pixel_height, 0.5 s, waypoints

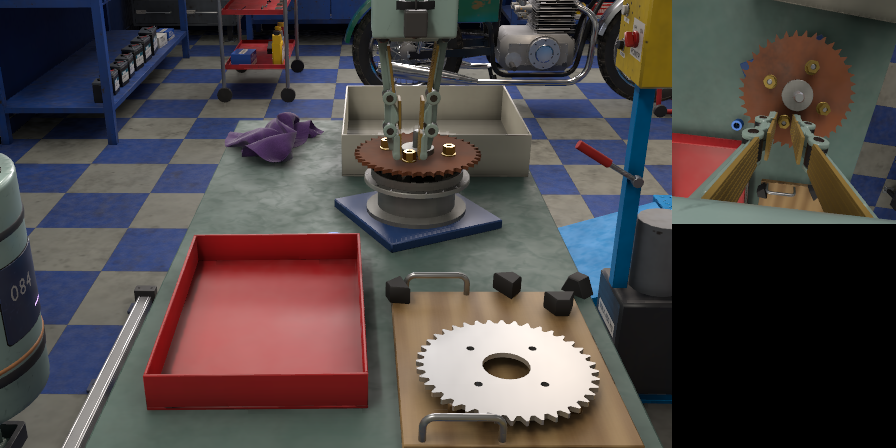R 107 415 1233, 0 100 0, 100 0 -1, 25. Camera 561, 0 41 91, 100 1 0

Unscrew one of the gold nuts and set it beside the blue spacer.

R409141147500555500484
